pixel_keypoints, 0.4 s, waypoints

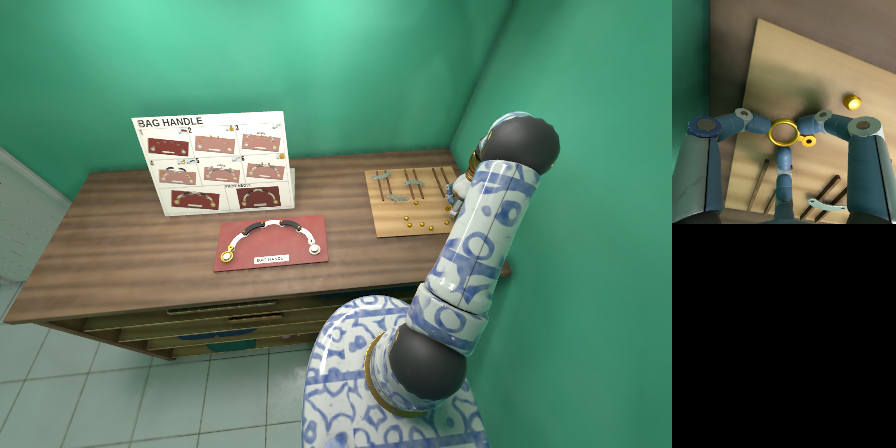R 399 -50 886, 0 57 82, -99 -10 7, 34, tips 0 -25 133, 21 12 133, -22 13 132. Base. Head -6 56. Camera 711, 0 -57 -82

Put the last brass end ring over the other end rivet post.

R634435489624473490614472489t500504497i491494495m510494495
